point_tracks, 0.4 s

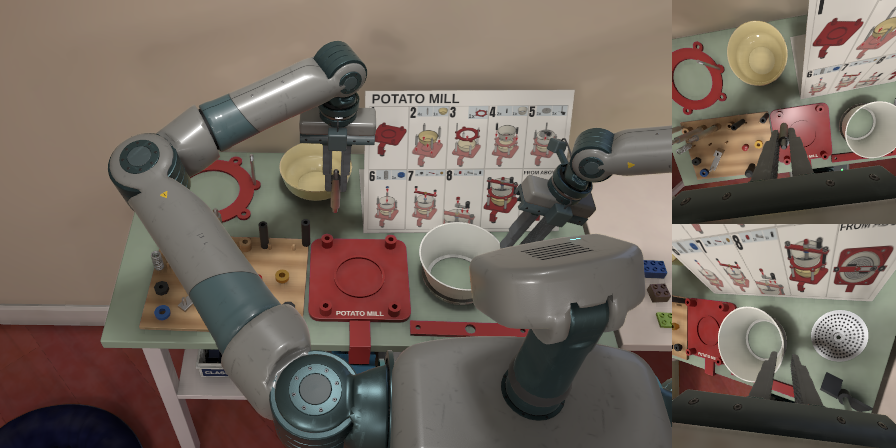R 341 44 1311, -32 61 72, 95 22 24, 26. L 0 -77 1286, -2 65 76, 100 3 1, 16. Base. Camera 1131, 1 -65 -76
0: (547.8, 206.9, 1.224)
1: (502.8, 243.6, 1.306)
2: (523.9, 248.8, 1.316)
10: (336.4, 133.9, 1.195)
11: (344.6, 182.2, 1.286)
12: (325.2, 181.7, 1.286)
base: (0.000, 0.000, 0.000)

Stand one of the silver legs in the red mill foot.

0: (547.9, 206.9, 1.224)
1: (502.9, 243.6, 1.305)
2: (524.0, 248.7, 1.316)
10: (390.2, 158.3, 1.244)
11: (392.8, 203.0, 1.335)
12: (378.2, 202.7, 1.335)
